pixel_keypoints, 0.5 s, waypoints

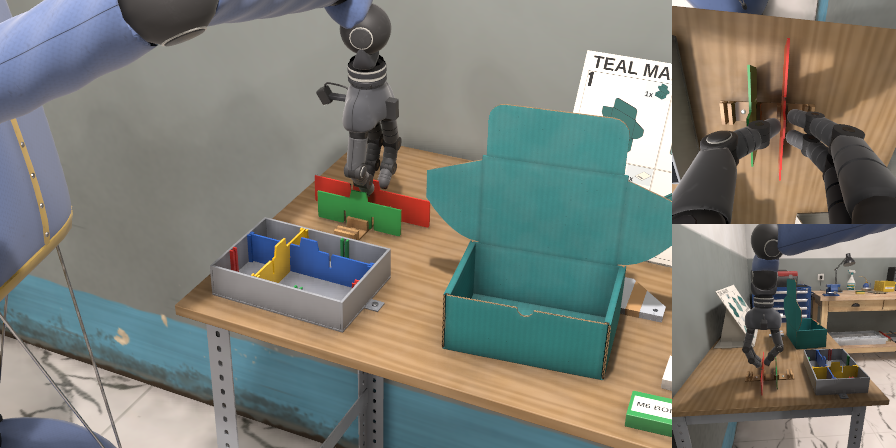R 57 -73 1819, 5 83 55, 46 -51 72, 7, tips 0 -16 176, 15 14 178, -15 14 178. Camera 924, -2 -86 -50

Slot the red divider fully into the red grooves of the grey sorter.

R531334499531436501537428498t500504500i500494500m500494500
